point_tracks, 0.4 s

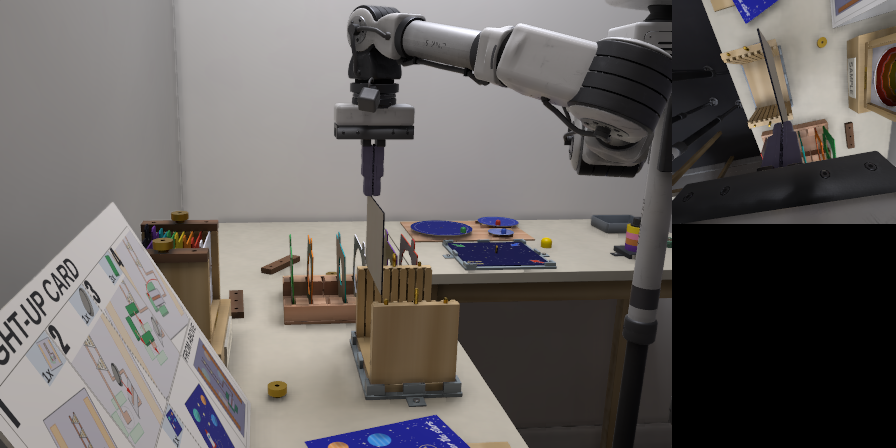R 53 -55 992, -1 97 24, -100 1 -9, 1. Base. Camera 454, 1 -97 -24
0: (373.0, 104.1, 0.963)
1: (377.9, 186.0, 0.993)
2: (363.8, 186.1, 0.991)
base: (0.000, 0.000, 0.000)

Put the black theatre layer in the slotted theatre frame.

0: (372.3, 108.5, 0.962)
1: (377.1, 190.2, 0.993)
2: (363.8, 190.3, 0.991)
